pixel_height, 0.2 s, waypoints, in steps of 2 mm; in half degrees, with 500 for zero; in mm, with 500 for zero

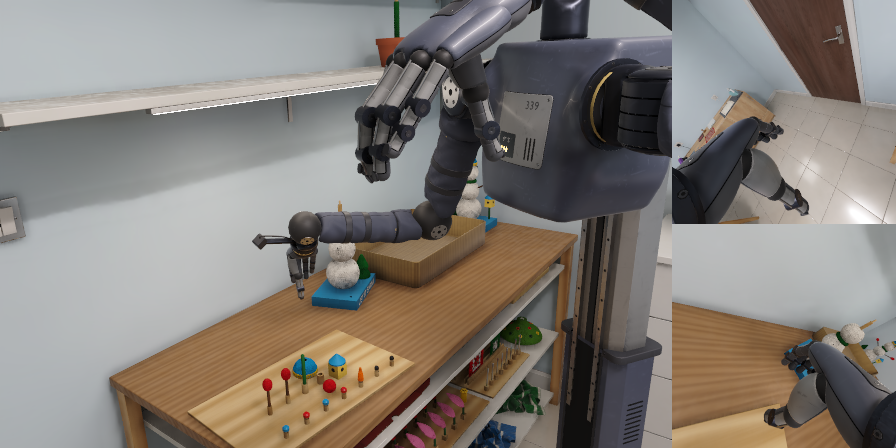R -122 561 1267, 1 100 7, -21 -7 98, 72, tips 15 4 125, 21 90 126, 4 90 125, -12 91 122, -28 92 108. L 79 91 463, 0 100 0, 95 0 32, 96, tips 15 12 123, 21 -106 124, 4 -106 125, -13 -107 122, -28 -104 102. Camera 1489, -1 30 95, 100 5 0

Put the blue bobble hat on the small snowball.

R298301452496498506501t500500500i500500500m501500500r500500500l500500500 L433154699
